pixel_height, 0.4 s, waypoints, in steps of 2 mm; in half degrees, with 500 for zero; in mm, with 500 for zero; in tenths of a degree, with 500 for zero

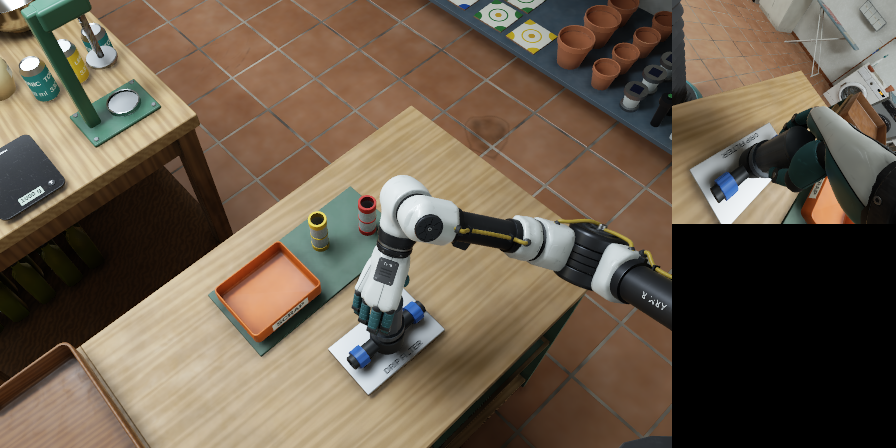R 42 1015 456, 0 100 0, -40 0 -92, 46, tips 14 17 124, 21 78 125, 4 79 126, -13 71 122, -27 72 110. Base. Camera 2012, -4 84 53, 100 5 0

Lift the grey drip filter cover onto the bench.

R387311499499467499485t501532491i499480496m501485496r501495499l500500500 B500500500
